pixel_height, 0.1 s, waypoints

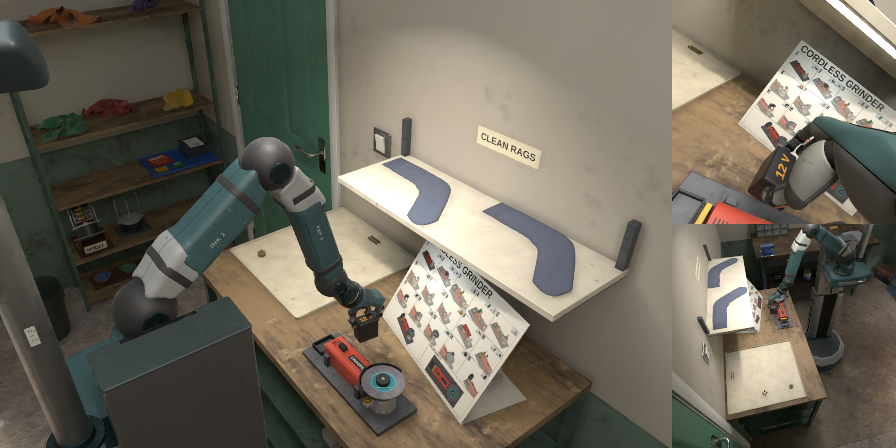R 54 1000 1106, -6 99 13, 91 0 42, 33, tips 14 14 124, 15 79 125, 6 45 63. Base. Camera 1139, -1 54 84, 100 2 0

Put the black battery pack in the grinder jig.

R337314140500494500485t502521496i502479496m500499501 B499500500
